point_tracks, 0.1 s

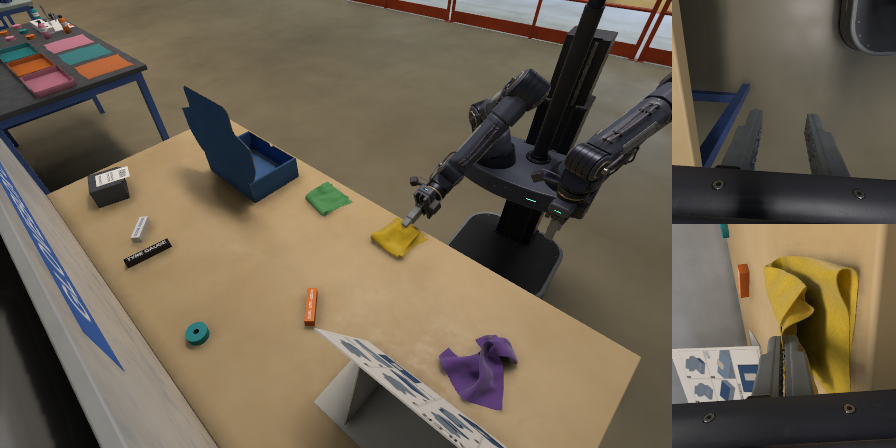R 218 0 1168, -66 72 -19, 31 49 81, 2. L 587 16 1020, 6 71 70, 72 -52 46, 36. Base. Camera 1675, -6 -71 -70
0: (429.7, 195.4, 1.191)
1: (405.1, 221.2, 1.159)
2: (406.2, 224.7, 1.178)
10: (569.1, 195.2, 0.936)
11: (557.2, 223.7, 1.033)
12: (547.7, 234.6, 1.007)
base: (0.000, 0.000, 0.000)

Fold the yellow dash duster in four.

0: (431.5, 196.6, 1.205)
1: (407.2, 221.7, 1.172)
2: (408.1, 225.0, 1.188)
10: (569.1, 195.1, 0.936)
11: (557.2, 223.7, 1.033)
12: (547.7, 234.5, 1.007)
